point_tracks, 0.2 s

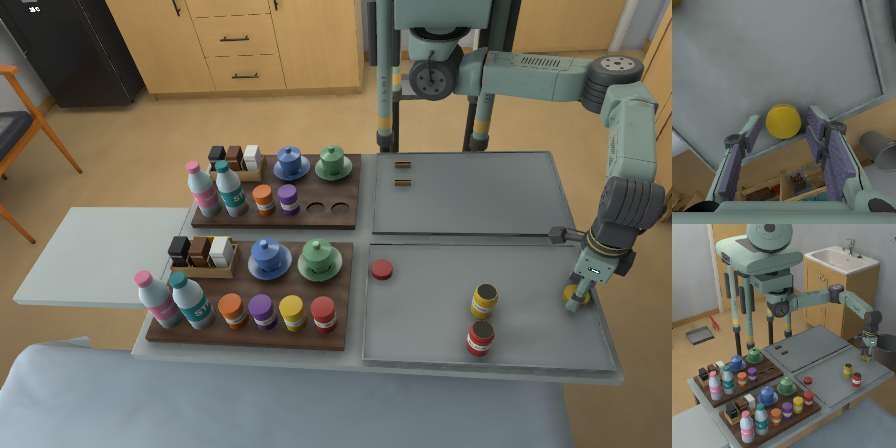R 462 126 849, 10 64 76, 56 -67 49, 57. Base. Camera 804, -10 -65 -76
0: (599.7, 251.8, 0.758)
1: (571.9, 304.8, 0.830)
2: (583.6, 274.6, 0.868)
base: (0.000, 0.000, 0.000)

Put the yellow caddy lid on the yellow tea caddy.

0: (598.8, 253.2, 0.761)
1: (571.2, 306.0, 0.833)
2: (582.9, 275.8, 0.871)
